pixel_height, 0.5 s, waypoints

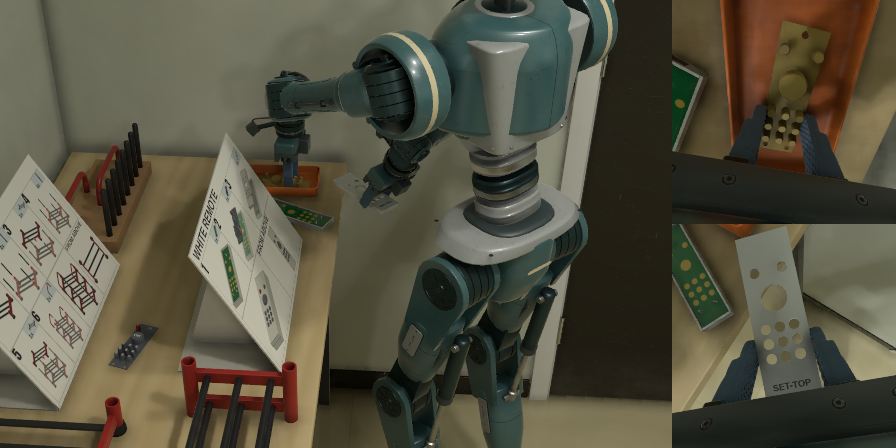R 88 1203 1850, -33 86 39, 76 0 65, 51. L -103 1250 2003, 0 100 0, 20 0 98, 35. Base. Camera 1272, 0 57 82, 100 0 0

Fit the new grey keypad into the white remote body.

R374196069500500500491 L288172037500501499519 B500500500
